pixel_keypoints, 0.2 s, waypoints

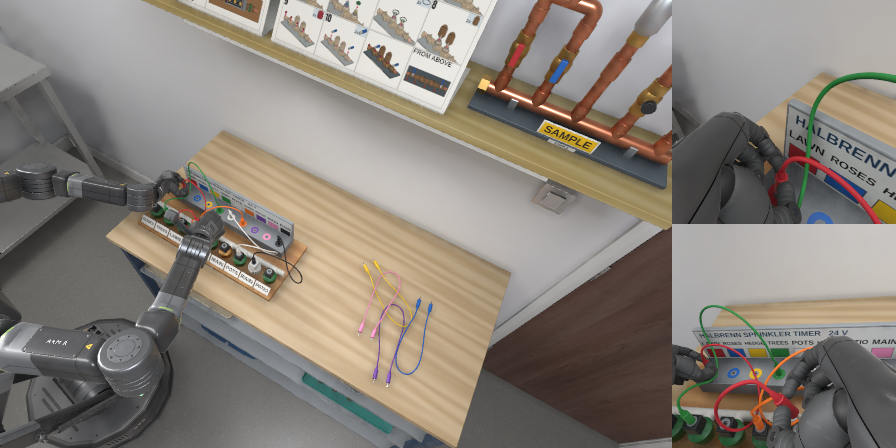R -412 -6 1164, -61 0 79, 63 -61 49, 1, tips 17 35 106, 18 57 108, 6 45 62, -10 43 56, -22 42 50. L -517 -126 1353, 48 22 85, 43 79 -44, 1, tips 18 -34 106, 19 -56 108, 6 -45 63, -10 -43 56, -22 -42 51. Base. Camera 2035, 10 -55 -83

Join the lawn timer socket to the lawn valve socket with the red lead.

R377495500361498502364493498t500505498i501495497m500500501r500500500l500500500 L322429500352447502351443499t501487493i502513492m500500500r500501500l501501501 B500500500
